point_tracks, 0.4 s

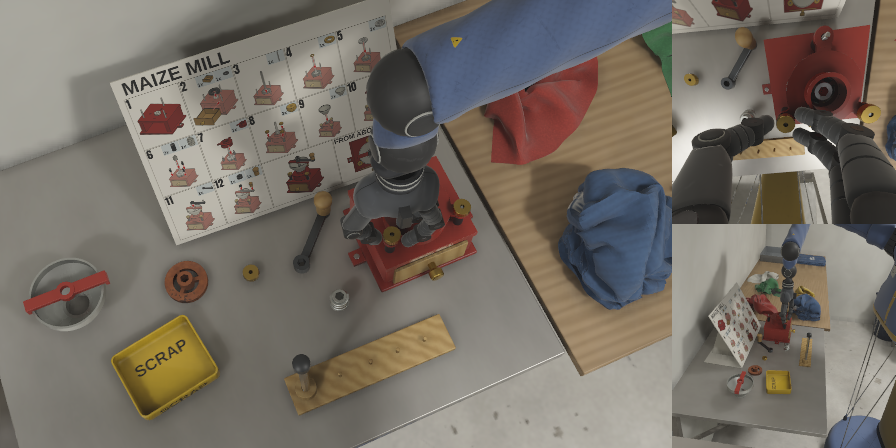R 79 11 1157, 1 41 91, 97 -21 9, 25, tips 0 -25 177, 15 23 178, -15 23 178. Base. Camera 1213, -1 -40 -92
0: (394.9, 193.8, 1.047)
1: (374.5, 233.8, 1.155)
2: (404.9, 227.1, 1.159)
3: (0.000, -0.025, 0.177)
4: (0.015, 0.023, 0.178)
5: (-0.015, 0.023, 0.178)
base: (0.000, 0.000, 0.000)

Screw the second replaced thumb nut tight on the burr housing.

0: (395.1, 195.4, 1.047)
1: (382.6, 244.4, 1.149)
2: (398.1, 219.4, 1.165)
3: (0.000, -0.024, 0.177)
